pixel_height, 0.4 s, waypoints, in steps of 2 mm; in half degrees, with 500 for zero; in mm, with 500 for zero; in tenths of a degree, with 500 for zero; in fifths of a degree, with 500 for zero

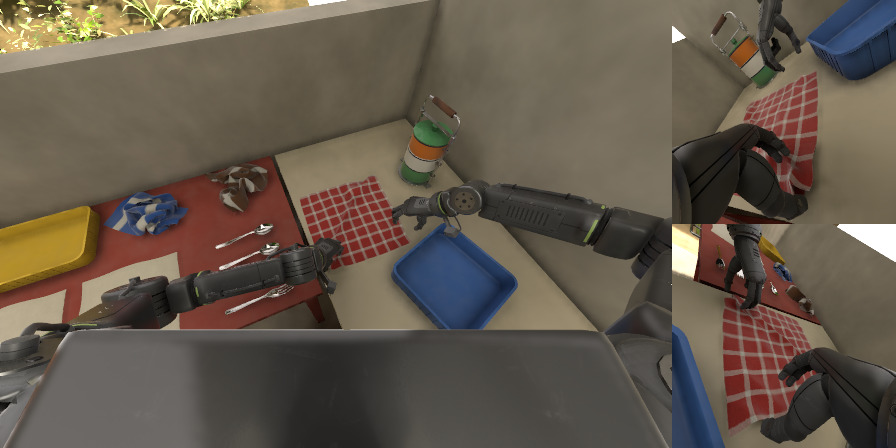R 210 580 335, 0 100 0, -90 0 44, 48, tips 12 9 104, 20 70 105, 5 70 105, -8 34 56, -18 33 50. L -12 625 238, 2 100 2, -55 3 -84, 49, tips 13 -8 104, 20 -69 105, 5 -69 105, -8 -34 56, -18 -33 50. Base. Head 0 60. Camera 1452, 0 87 50, 100 0 0

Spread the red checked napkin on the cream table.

R405223436500500500499t500499500i500500500m500500500r500500500l500500500 L332255414501500500483t501491500i499506500m500505500r500500499l500500499 B500500500 E501500
